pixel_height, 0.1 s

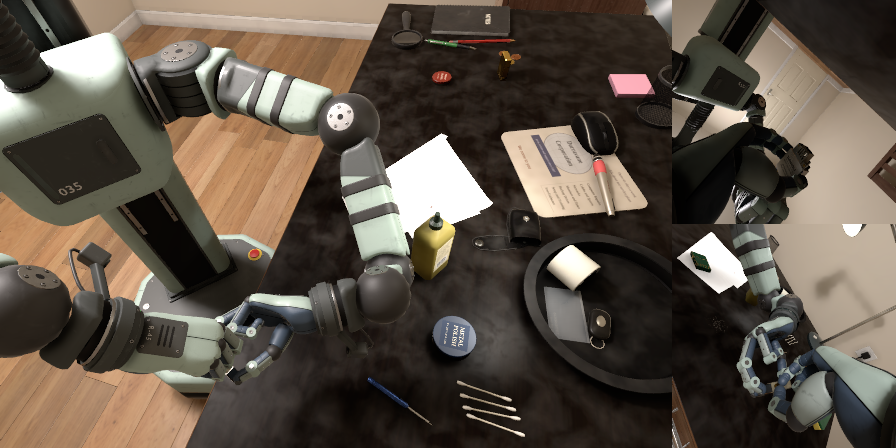R -180 443 150, -1 100 0, 100 1 3, 0, tips 14 31 90, 16 45 92, 6 37 58, -9 34 52. L -170 463 153, -63 -1 -77, 77 0 -63, 31, tips 13 -18 104, 20 -61 105, 5 -61 105, -9 -36 47. Camera 603, -7 80 60, 100 9 0

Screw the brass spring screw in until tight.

R213358160500555499500t502506498i501494497m500500498r500500499 L228362141500500500485t501474492i499512497m500513496r500500501
